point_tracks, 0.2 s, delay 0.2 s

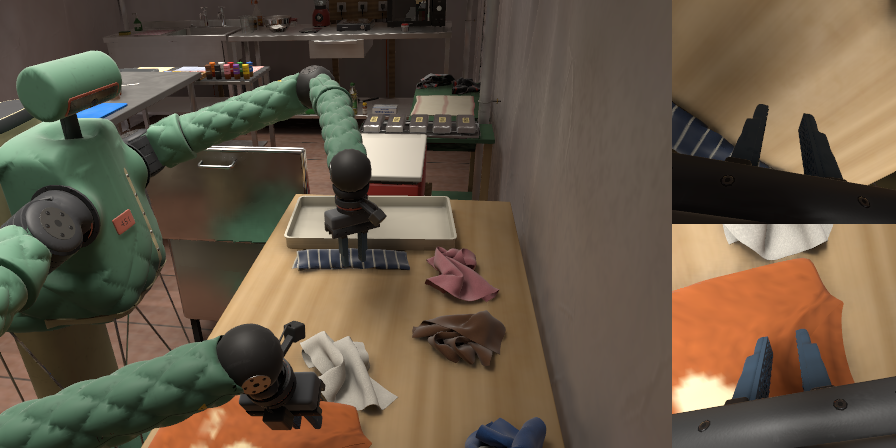R -47 305 848, 31 63 71, 94 -12 -31, 24. L 39 75 1209, 5 89 46, -91 23 -35, 31. Base. Camera 746, -4 -89 -46
0: (274.9, 386.4, 0.763)
1: (291.9, 419.0, 0.855)
2: (318.3, 418.9, 0.841)
10: (350.7, 208.2, 1.154)
11: (342.1, 259.8, 1.200)
12: (362.8, 254.0, 1.218)
base: (0.000, 0.000, 0.000)

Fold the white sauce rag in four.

0: (297.5, 355.1, 0.781)
1: (304.3, 401.0, 0.861)
2: (331.2, 401.5, 0.849)
10: (351.0, 208.6, 1.154)
11: (342.3, 260.1, 1.200)
12: (362.9, 254.4, 1.218)
